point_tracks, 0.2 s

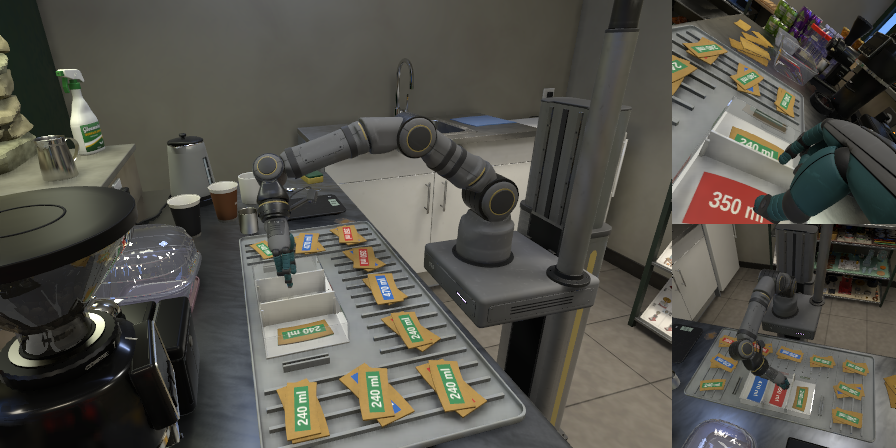R -89 102 823, 20 91 36, -4 37 -93, 25, tips 13 13 105, 13 65 105, 5 37 62. Base. Camera 509, -3 -92 -40
0: (274.5, 219.0, 0.781)
1: (291.6, 269.1, 0.844)
2: (288.4, 280.3, 0.802)
3: (0.013, 0.013, 0.105)
4: (0.013, 0.065, 0.105)
5: (0.005, 0.037, 0.062)
base: (0.000, 0.000, 0.000)

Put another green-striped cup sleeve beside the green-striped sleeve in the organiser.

0: (263.6, 204.3, 0.856)
1: (284.4, 252.7, 0.910)
2: (275.7, 261.7, 0.870)
3: (0.013, 0.013, 0.104)
4: (0.013, 0.066, 0.105)
